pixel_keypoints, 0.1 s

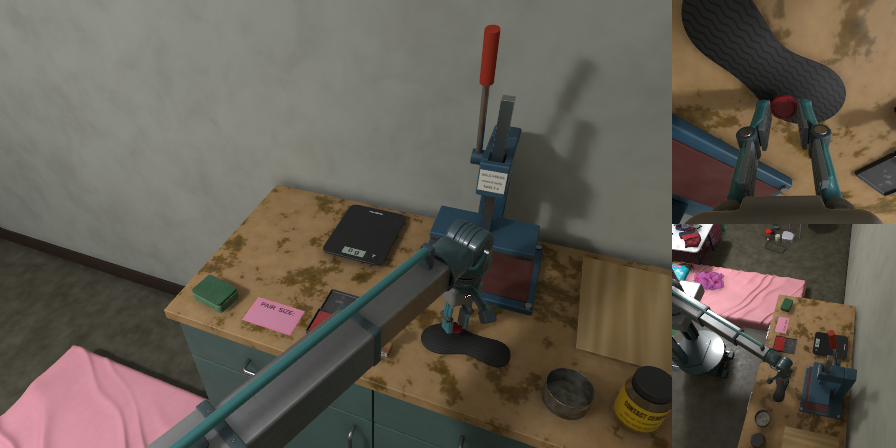R 256 211 1060, 5 78 63, -93 27 -26, 26. Base. Camera 889, -5 -78 -63

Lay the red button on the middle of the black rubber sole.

R638603489637655492624667488 B500500500
